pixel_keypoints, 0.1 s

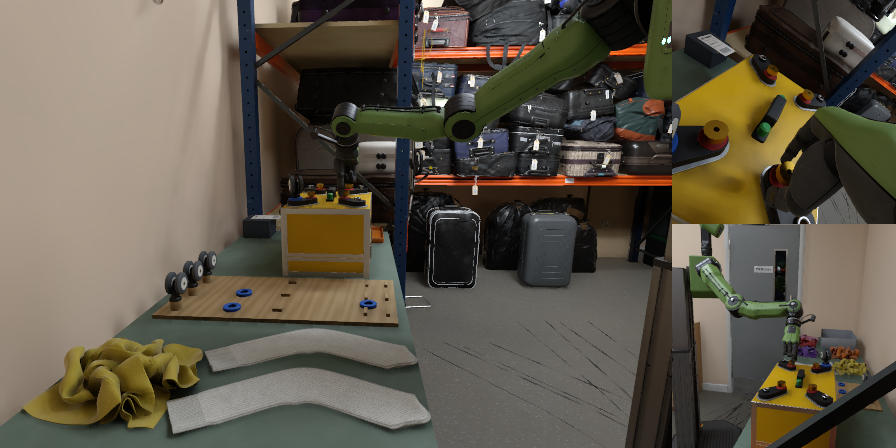R 17 -96 1192, -2 98 21, 11 -21 97, 17, tips 17 27 124, 16 74 126, 7 44 74, -10 40 66. Base. Camera 391, 0 -98 -20

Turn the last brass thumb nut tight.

R509386497509450501511449493t499498501i499494499r500500500 B500500500
